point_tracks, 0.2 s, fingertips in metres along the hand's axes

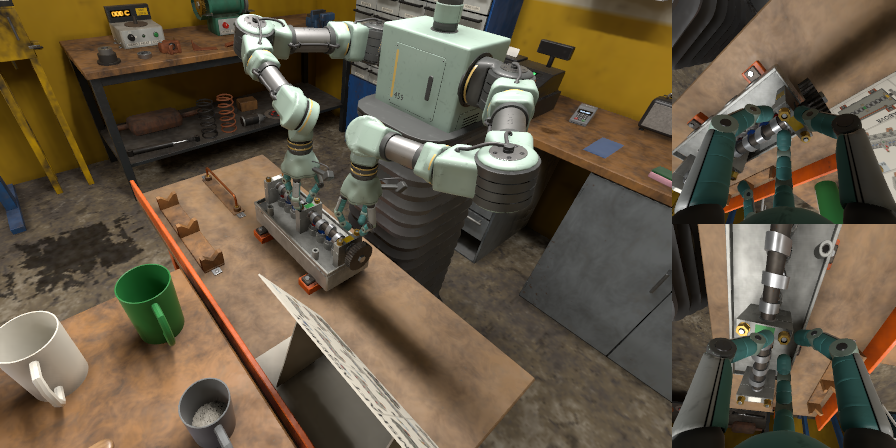R -93 -64 968, -5 76 65, -93 20 -30, 28, tips 0 -22 147, 19 11 147, -19 11 147. L 53 3 900, -5 76 65, 53 57 -63, 28, tips 0 22 147, 19 -11 147, -19 -11 147. Base. Camera 780, 5 -76 -65
0: (299.3, 159.2, 0.890)
1: (308.4, 197.3, 0.975)
2: (290.9, 200.5, 0.960)
3 thumb: (0.000, -0.022, 0.147)
4 index: (0.019, 0.011, 0.147)
5 middle: (-0.019, 0.011, 0.147)
10: (361.2, 183.6, 0.822)
11: (362.4, 229.8, 0.885)
12: (351.3, 218.6, 0.915)
13 thumb: (0.000, 0.022, 0.147)
14 index: (0.019, -0.011, 0.147)
15 middle: (-0.019, -0.011, 0.147)
base: (0.000, 0.000, 0.000)

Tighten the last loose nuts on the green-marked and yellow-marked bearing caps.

0: (298.9, 163.6, 0.897)
1: (308.2, 200.8, 0.983)
2: (290.9, 204.2, 0.968)
4 index: (0.018, 0.010, 0.147)
10: (360.7, 189.0, 0.831)
11: (361.9, 234.4, 0.894)
12: (350.9, 223.1, 0.924)
15 middle: (-0.018, -0.010, 0.147)
